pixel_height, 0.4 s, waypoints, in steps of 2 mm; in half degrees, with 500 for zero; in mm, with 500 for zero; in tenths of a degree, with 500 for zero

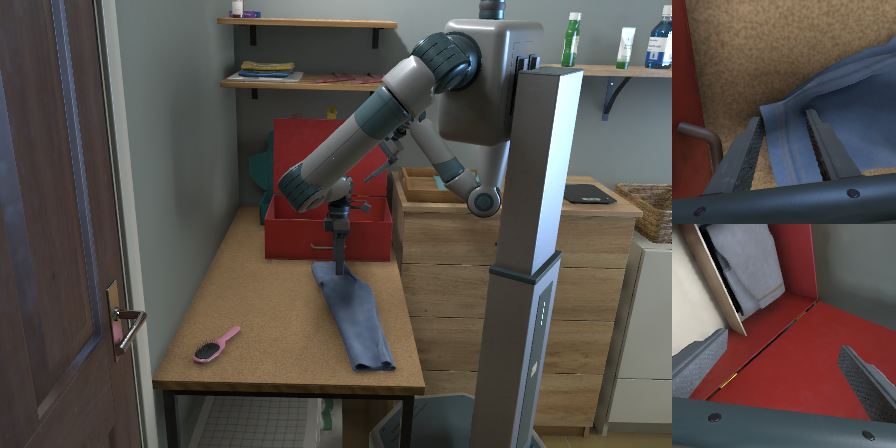R 76 467 1901, -63 67 38, -58 -74 34, 128. L 25 752 1681, 1 100 -9, 13 -9 -99, 50. Base. Camera 1548, 1 34 94, 100 -2 0

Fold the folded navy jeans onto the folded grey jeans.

R354161541 L338269396497500500491 B500500500
